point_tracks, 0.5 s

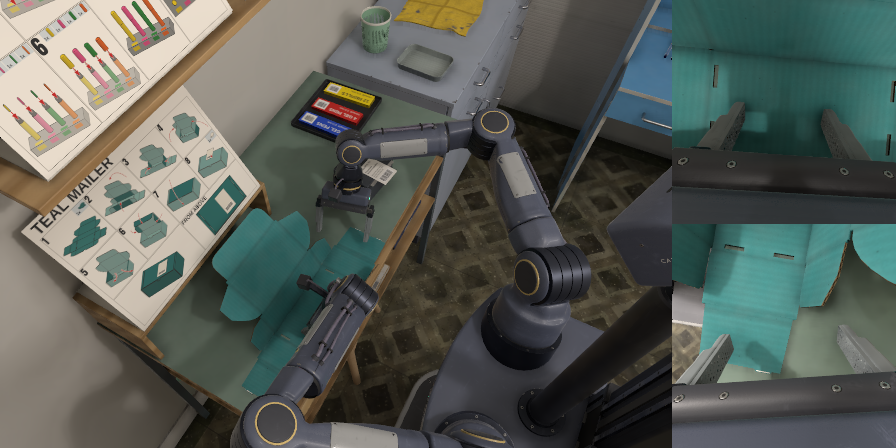R 16 18 1245, -8 85 53, -96 -20 18, 110. L -42 208 1141, -35 32 88, 51 -72 46, 80. Base. Camera 1928, -4 -56 -83
0: (345.8, 187.4, 1.182)
1: (367.1, 235.6, 1.233)
2: (316.6, 225.0, 1.256)
10: (334.9, 305.6, 1.035)
11: (327.7, 297.4, 1.164)
12: (304.5, 332.8, 1.118)
base: (0.000, 0.000, 0.000)

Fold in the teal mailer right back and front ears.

0: (351.7, 203.2, 1.167)
1: (373.8, 250.6, 1.220)
2: (322.3, 240.9, 1.242)
10: (334.0, 307.2, 1.045)
11: (327.0, 299.3, 1.174)
12: (304.5, 335.0, 1.127)
